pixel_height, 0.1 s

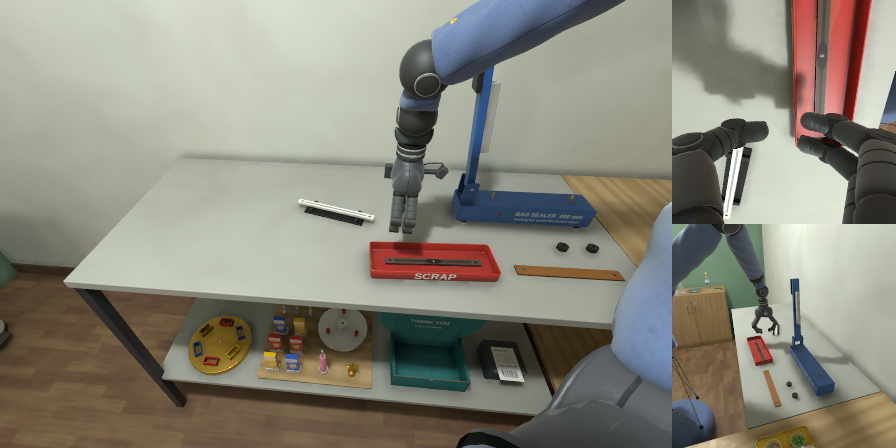R 157 503 599, 0 100 0, -15 0 -99, 34, tips 0 -29 159, 15 28 160, -15 27 161. Camera 590, 0 65 76, 100 0 0

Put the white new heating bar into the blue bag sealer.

R380211086501506501501t500500500i500500500m500500500
